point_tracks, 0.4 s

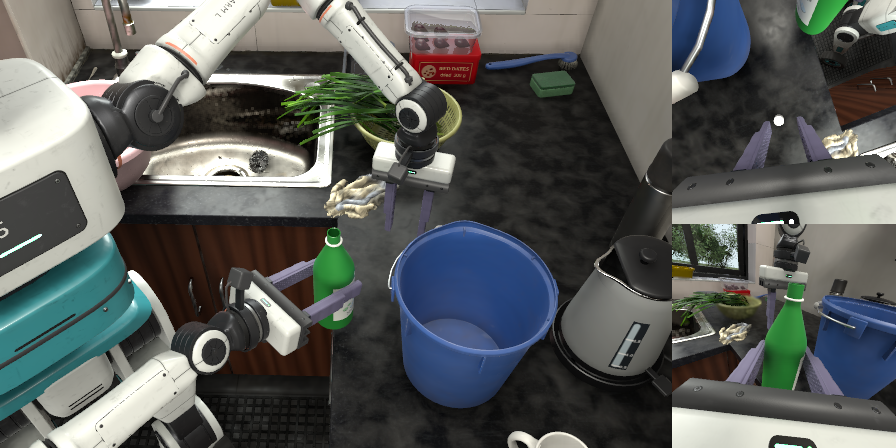R 2 83 947, 70 -31 64, 69 53 -50, 64. L 126 3 1078, -1 69 73, -96 -21 19, 48. Camera 889, 0 -68 -73
0: (279.4, 304.9, 0.870)
1: (318.7, 260.5, 0.968)
2: (354.9, 290.3, 0.926)
10: (410.9, 175.7, 0.991)
11: (386.0, 220.8, 1.085)
12: (422.8, 228.7, 1.072)

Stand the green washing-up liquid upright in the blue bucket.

0: (279.1, 304.7, 0.869)
1: (320.2, 261.5, 0.965)
2: (352.9, 288.5, 0.927)
10: (418.2, 190.8, 1.031)
11: (394.0, 232.9, 1.125)
12: (429.6, 240.5, 1.112)
